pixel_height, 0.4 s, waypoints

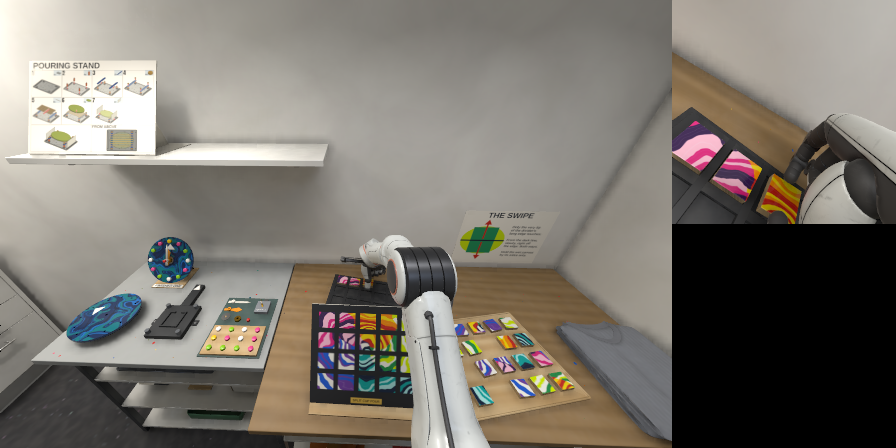R 151 761 766, 3 100 -7, 23 6 97, 23, tips 24 36 155, 24 96 157, 9 64 90, -14 61 80, -31 59 72. Base. Camera 792, 0 50 87, 100 0 0

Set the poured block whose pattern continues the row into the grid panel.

R367283026500500500484t501510497i501490497m500499501r500500500l501500500 B500500500
